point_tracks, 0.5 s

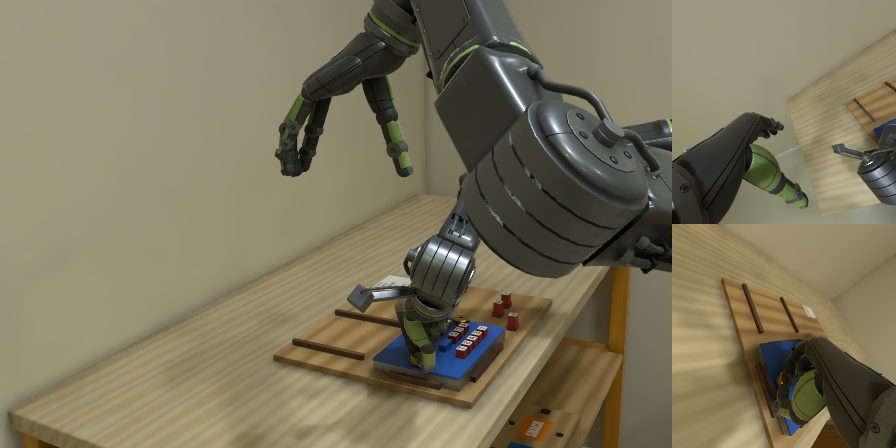R 119 197 1027, 13 91 39, -19 -36 91, 10, tips 14 29 106, 18 65 109, 6 44 66, -10 40 59, -22 40 53. L 15 -63 754, 5 96 27, 91 6 -40, 96, tips 15 12 123, 21 -106 124, 4 -106 125, -13 -107 122, -28 -104 102. Base. Camera 515, -5 -96 -27
0: (410.2, 287.0, 0.980)
1: (420.8, 366.1, 1.013)
2: (414.5, 354.8, 1.041)
3: (0.014, 0.029, 0.106)
4: (0.018, 0.065, 0.109)
5: (0.006, 0.044, 0.066)
6: (-0.010, 0.040, 0.059)
7: (-0.022, 0.040, 0.053)
10: (343.5, 45.7, 0.721)
11: (401.5, 164.5, 0.730)
12: (300.1, 161.1, 0.777)
13: (0.015, 0.012, 0.123)
14: (0.021, -0.106, 0.124)
15: (0.004, -0.106, 0.125)
16: (-0.013, -0.107, 0.122)
17: (-0.028, -0.104, 0.102)
base: (0.000, 0.000, 0.000)

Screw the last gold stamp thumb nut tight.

0: (409.8, 287.6, 0.982)
1: (428.9, 362.9, 1.020)
2: (405.3, 358.8, 1.037)
3: (0.014, 0.025, 0.106)
4: (0.017, 0.068, 0.108)
5: (0.006, 0.044, 0.067)
10: (344.5, 45.0, 0.722)
11: (402.4, 163.7, 0.731)
12: (301.1, 160.4, 0.778)
